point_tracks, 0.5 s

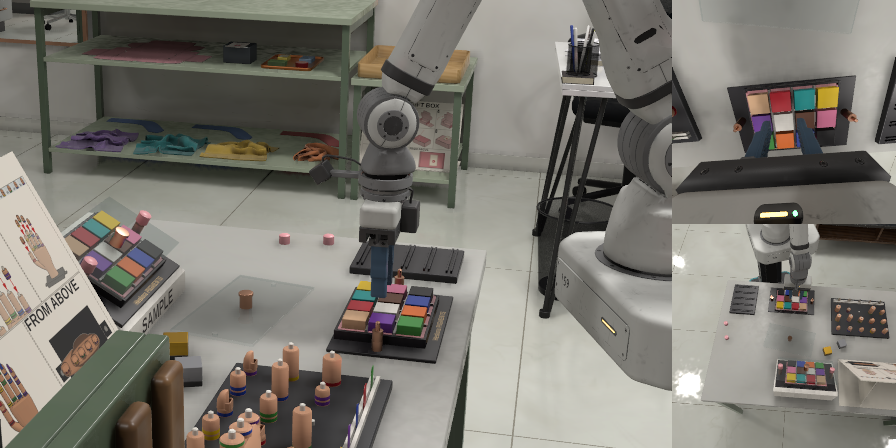R 61 77 1494, -2 94 33, 20 -32 93, 36. Camera 606, 3 -95 -32
0: (383.9, 195.0, 1.454)
1: (377.3, 288.6, 1.467)
2: (384.2, 273.2, 1.520)

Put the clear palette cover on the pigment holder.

0: (299.4, 181.5, 1.480)
1: (291.8, 273.4, 1.494)
2: (305.2, 259.3, 1.545)
